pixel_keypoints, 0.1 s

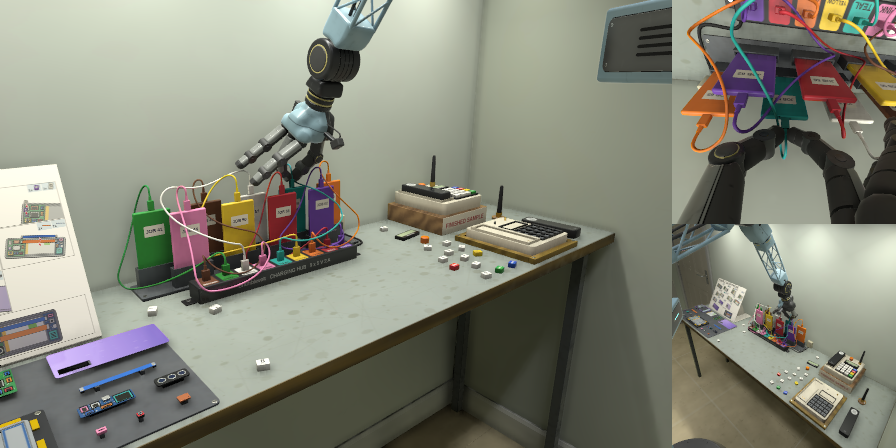R -100 -120 1145, -34 76 55, -73 15 -66, 0, tips 0 -11 175, 30 124 157, 0 13 178, -30 127 154. Base. Camera 1231, 0 -96 -29

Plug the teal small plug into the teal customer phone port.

R472362501460427501453428501t500502499i500500500m500491497r500501499 B500500500
